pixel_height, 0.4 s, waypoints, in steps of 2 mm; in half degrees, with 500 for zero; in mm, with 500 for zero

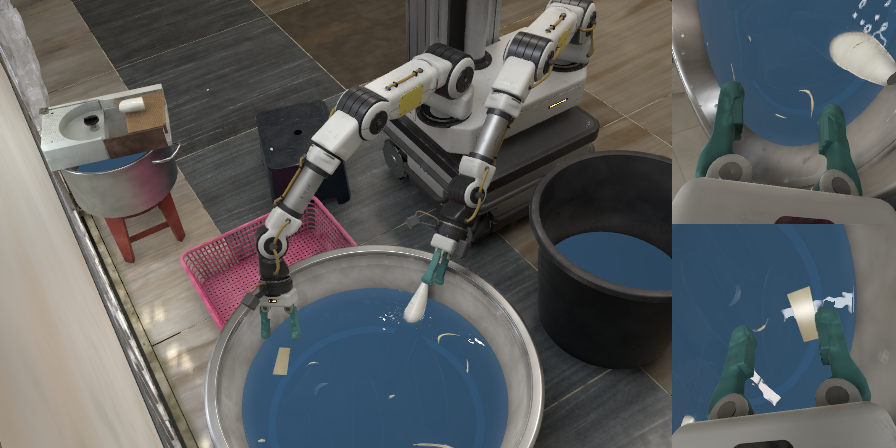R -212 1169 831, 1 84 -54, -97 13 19, 50. L 111 1142 931, -40 67 -62, 37 74 56, 62. Camera 1360, -6 72 69, 100 8 0

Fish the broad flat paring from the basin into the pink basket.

R280344079497492520500 L437251139500501499500
